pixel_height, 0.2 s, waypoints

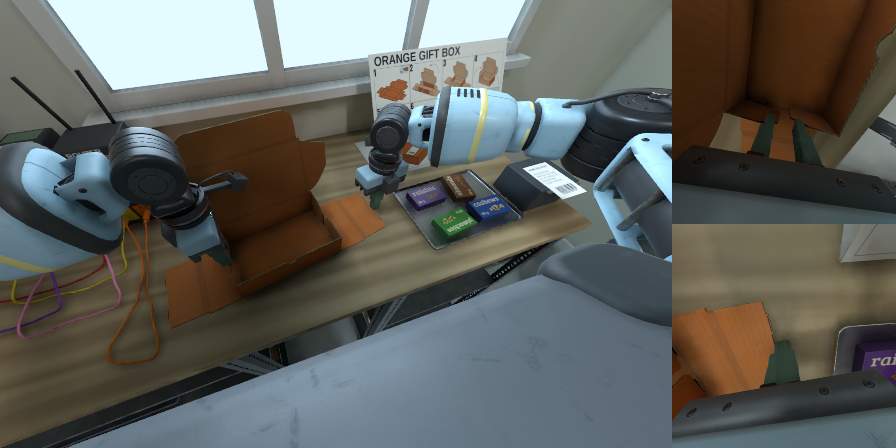R 102 436 395, -1 100 -1, 87 2 49, 0. L -219 380 217, 1 100 1, 48 0 -87, 26. Base. Head -18 53. Camera 448, 0 80 60, 100 0 0

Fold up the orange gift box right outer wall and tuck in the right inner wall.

R373203012500500500501 L224255058499501500502 B500500500 E501500
